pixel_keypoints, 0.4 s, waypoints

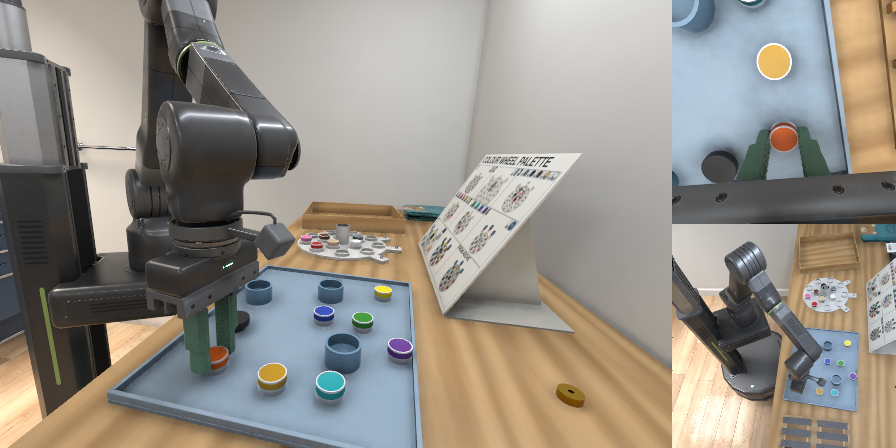R -137 143 345, -4 97 22, -36 19 -91, 29. Camera 249, 5 -97 -22

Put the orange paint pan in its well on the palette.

R370495477382646443369659518
